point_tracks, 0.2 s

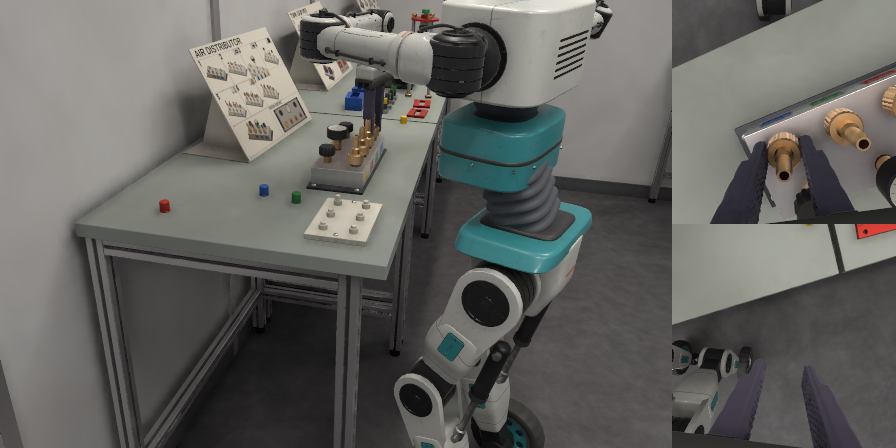R 369 -394 1683, -2 90 43, 63 -32 71, 40. L 92 -241 1565, -3 90 44, -47 37 -80, 35. Base. Camera 1390, 2 -90 -43
0: (475.3, 33.4, 1.631)
1: (464.7, 80.6, 1.662)
2: (475.0, 77.2, 1.704)
10: (373.9, 80.9, 1.512)
11: (366.7, 130.9, 1.543)
12: (375.9, 125.5, 1.587)
base: (0.000, 0.000, 0.000)

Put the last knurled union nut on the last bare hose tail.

0: (475.2, 33.3, 1.631)
1: (464.7, 80.4, 1.662)
2: (475.0, 77.0, 1.704)
10: (373.7, 81.3, 1.512)
11: (364.9, 129.8, 1.554)
12: (377.6, 127.1, 1.576)
